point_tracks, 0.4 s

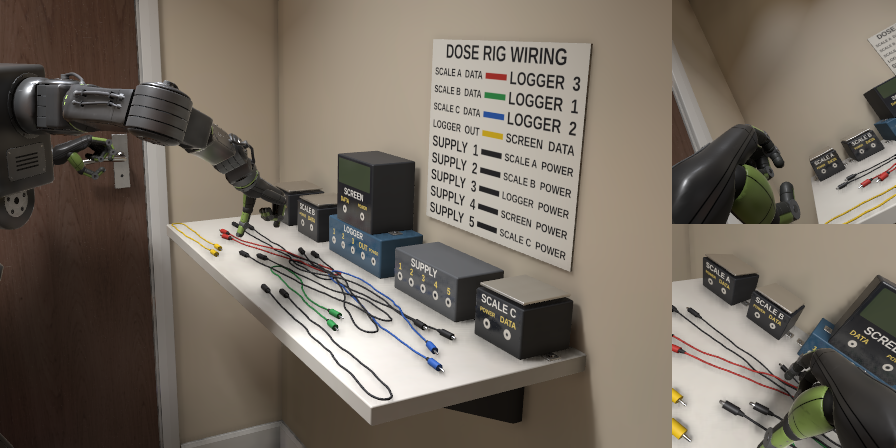R -166 6 1649, -12 89 45, 77 -20 60, 57, tips 15 -5 125, 15 90 124, 6 44 75, -10 40 66, -21 39 60. L -557 -142 1853, 79 53 32, -54 84 -6, 9, tips 18 -30 106, 17 -65 108, 6 -43 74, -10 -40 66, -22 -39 60. Base. Camera 504, 1 -97 -25
0: (263.5, 175.7, 1.595)
1: (244.8, 229.3, 1.626)
2: (273.8, 222.2, 1.672)
3: (0.015, -0.005, 0.125)
4: (0.015, 0.090, 0.124)
5: (0.006, 0.044, 0.075)
6: (-0.010, 0.040, 0.066)
7: (-0.021, 0.039, 0.060)
10: (65.8, 138.3, 1.815)
11: (106.3, 170.6, 1.852)
12: (112.8, 160.8, 1.854)
13: (0.018, -0.030, 0.106)
14: (0.017, -0.065, 0.108)
15: (0.006, -0.043, 0.074)
16: (-0.010, -0.040, 0.066)
17: (-0.022, -0.039, 0.060)
base: (0.000, 0.000, 0.000)

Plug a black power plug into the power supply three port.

0: (268.9, 194.6, 1.611)
1: (253.4, 246.4, 1.647)
2: (275.9, 240.5, 1.683)
3: (0.015, 0.004, 0.123)
4: (0.016, 0.073, 0.107)
10: (66.1, 138.4, 1.815)
11: (106.6, 170.7, 1.852)
12: (113.2, 160.8, 1.854)
14: (0.017, -0.065, 0.107)
17: (-0.021, -0.039, 0.059)
